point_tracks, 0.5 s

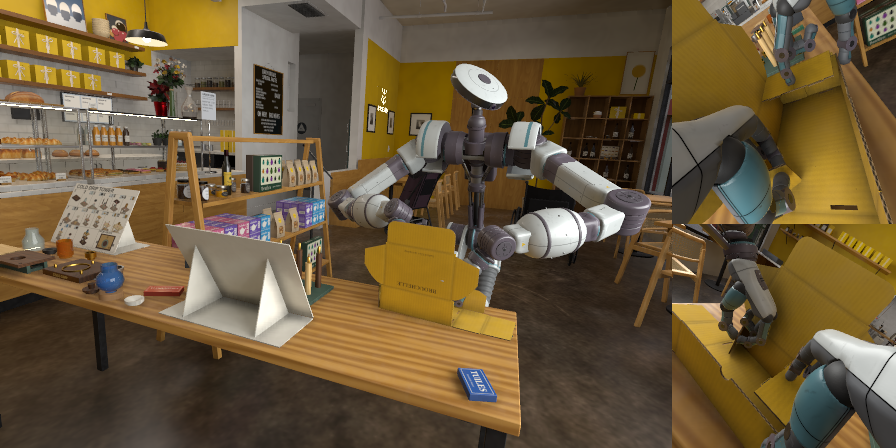R 232 173 1361, -5 100 -3, -10 -4 -99, 56, tips 21 6 153, 22 110 154, 9 54 93. L 340 258 1226, -4 97 22, 100 6 -8, 0, tips 25 -48 132, 28 -67 133, 9 -56 76. Base. Camera 530, 4 -98 -21
0: (404.1, 238.5, 1.364)
1: (401.9, 272.5, 1.399)
2: (403.5, 274.5, 1.323)
3: (0.021, 0.006, 0.153)
4: (0.022, 0.110, 0.154)
5: (0.009, 0.054, 0.093)
10: (449.2, 269.6, 1.200)
11: (448.4, 306.7, 1.226)
12: (441.8, 306.2, 1.227)
13: (0.025, -0.048, 0.132)
14: (0.028, -0.067, 0.133)
15: (0.009, -0.056, 0.076)
base: (0.000, 0.000, 0.000)

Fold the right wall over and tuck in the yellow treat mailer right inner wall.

0: (404.3, 239.7, 1.358)
1: (401.8, 273.3, 1.396)
2: (403.8, 276.2, 1.323)
3: (0.021, 0.007, 0.153)
4: (0.022, 0.107, 0.155)
5: (0.009, 0.054, 0.092)
10: (448.5, 273.9, 1.204)
11: (447.9, 310.6, 1.231)
12: (441.3, 310.2, 1.233)
13: (0.026, -0.062, 0.125)
14: (0.030, -0.056, 0.127)
15: (0.009, -0.055, 0.080)
